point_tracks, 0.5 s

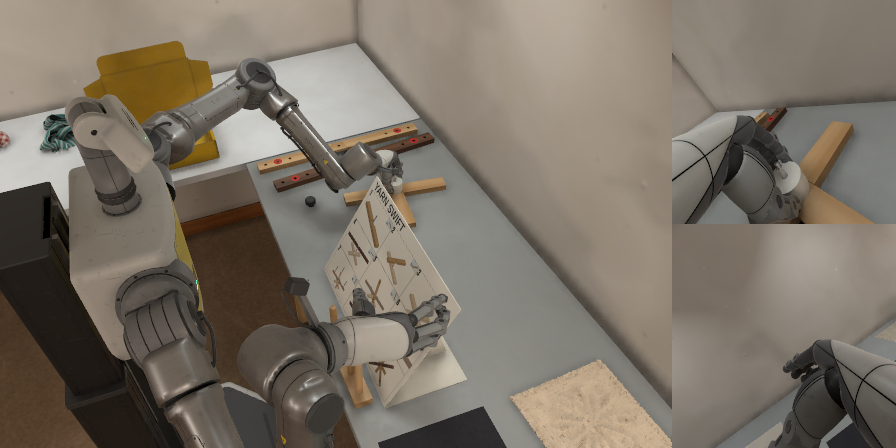R 92 108 853, 29 -30 91, 96 16 -25, 104, tips 9 -10 133, 25 112 135, 7 113 135, -11 113 131. L 169 -120 1688, 29 62 73, -31 78 -54, 35, tips 14 -23 134, 25 -75 136, 7 -75 135, -11 -68 131. Base. Camera 1125, -6 -72 -69
0: (380.0, 336.1, 0.743)
1: (356.9, 289.2, 0.868)
2: (439.9, 305.2, 0.837)
3: (0.009, -0.010, 0.133)
4: (0.025, 0.112, 0.135)
5: (0.007, 0.113, 0.135)
6: (-0.011, 0.113, 0.131)
10: (384.0, 152.3, 1.600)
11: (390.8, 188.6, 1.673)
12: (395.8, 174.4, 1.703)
13: (0.014, -0.023, 0.134)
14: (0.025, -0.075, 0.136)
15: (0.007, -0.075, 0.135)
16: (-0.011, -0.068, 0.131)
base: (0.000, 0.000, 0.000)

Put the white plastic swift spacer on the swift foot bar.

0: (379.7, 335.7, 0.743)
1: (356.6, 289.0, 0.868)
2: (439.6, 304.9, 0.837)
10: (384.1, 152.6, 1.602)
11: (390.8, 189.3, 1.674)
12: (396.0, 174.5, 1.705)
13: (0.014, -0.022, 0.134)
14: (0.025, -0.076, 0.136)
15: (0.007, -0.076, 0.136)
16: (-0.011, -0.069, 0.131)
